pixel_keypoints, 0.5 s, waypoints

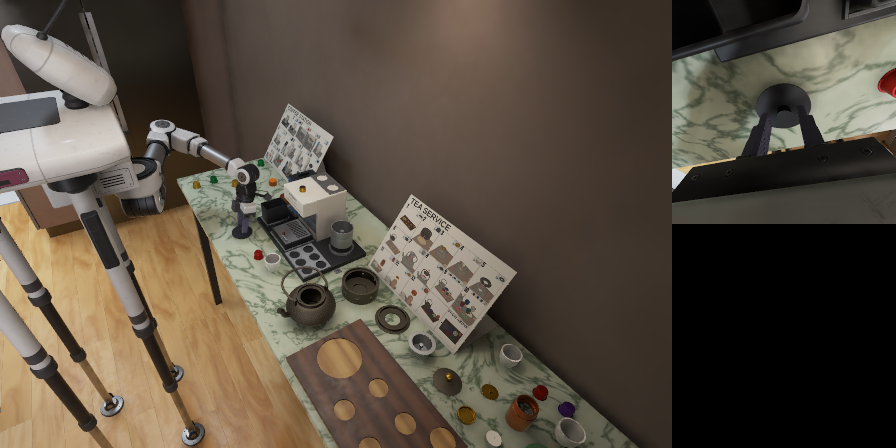R -362 9 1460, -22 83 51, 53 54 -65, 36. Base. Camera 964, 4 -78 -62

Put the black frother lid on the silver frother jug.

R409465505404501499408508509 B500500500
